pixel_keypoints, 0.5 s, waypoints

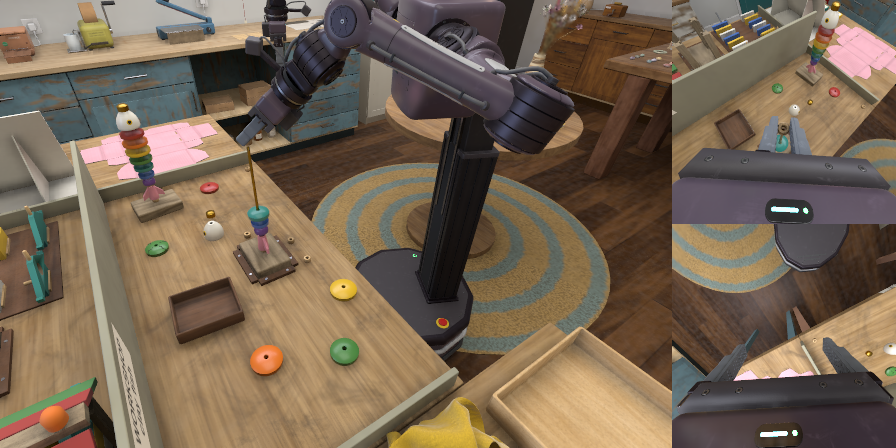R -173 -502 1161, -1 79 62, 12 61 -78, 110. L -170 -168 709, -69 46 56, 22 -60 77, 16. Camera 626, 0 -79 -61

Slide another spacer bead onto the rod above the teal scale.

R441195500 L453379585419423573414434582
